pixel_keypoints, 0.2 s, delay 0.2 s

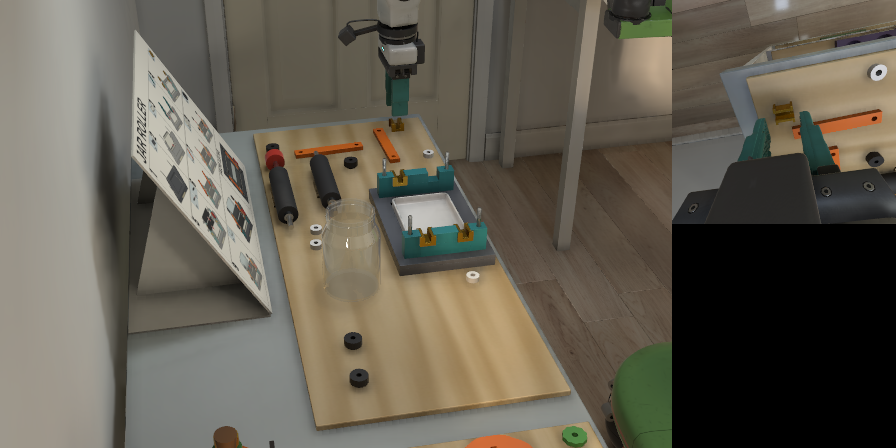R 109 -216 1711, 3 85 53, 17 52 -84, 35. Base. Camera 796, -3 -84 -54

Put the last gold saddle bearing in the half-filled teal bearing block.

R559247509555330508562349509 B500500500
